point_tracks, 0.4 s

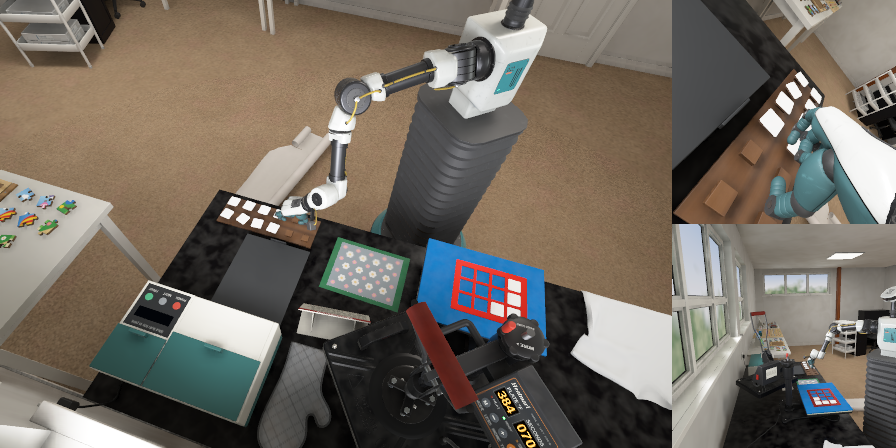R -161 -7 1290, -9 46 88, -98 -20 1, 27, tips 16 17 107, 16 76 108, 6 44 74, -10 40 66, -22 39 60. Base. Camera 1124, 4 -56 -83
0: (290.6, 204.6, 1.184)
1: (297.7, 222.3, 1.290)
2: (285.1, 219.7, 1.290)
3: (0.016, 0.017, 0.107)
4: (0.016, 0.076, 0.108)
5: (0.006, 0.044, 0.074)
6: (-0.010, 0.040, 0.066)
7: (-0.022, 0.039, 0.060)
base: (0.000, 0.000, 0.000)

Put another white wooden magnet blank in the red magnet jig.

0: (275.8, 191.5, 1.238)
1: (284.6, 213.0, 1.334)
2: (273.0, 209.7, 1.340)
3: (0.017, 0.017, 0.107)
6: (-0.010, 0.040, 0.065)
7: (-0.021, 0.039, 0.059)
